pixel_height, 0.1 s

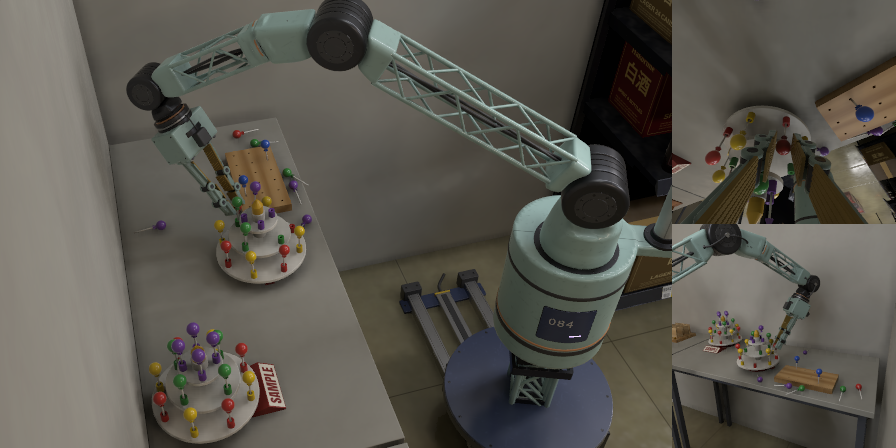R -252 1278 1410, 48 85 -21, 46 -4 89, 27. Base. Camera 1397, 0 69 72, 100 0 0

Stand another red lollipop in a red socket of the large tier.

R230201119500500500507
